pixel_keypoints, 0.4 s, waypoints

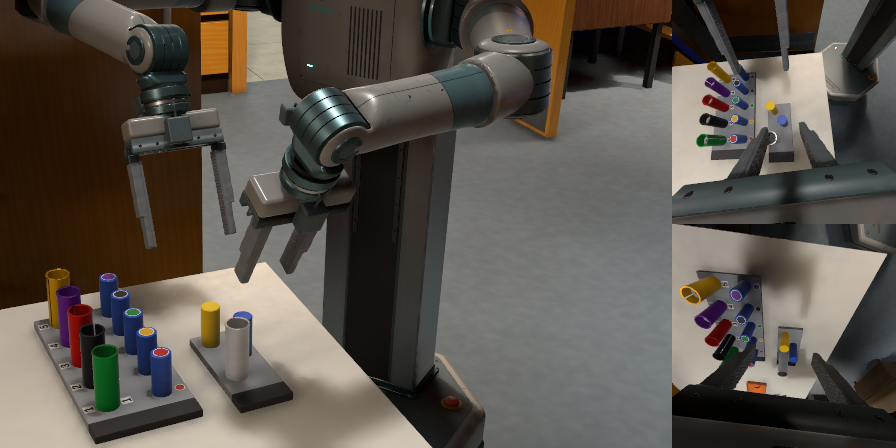R -203 12 1492, 18 98 1, 91 -17 39, 103. L -90 55 1388, -32 63 70, 84 -16 52, 56. Camera 1612, 5 -90 -43

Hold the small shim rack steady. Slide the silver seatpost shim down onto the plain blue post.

R358440506334578501415554506 L426531500422601502373624499
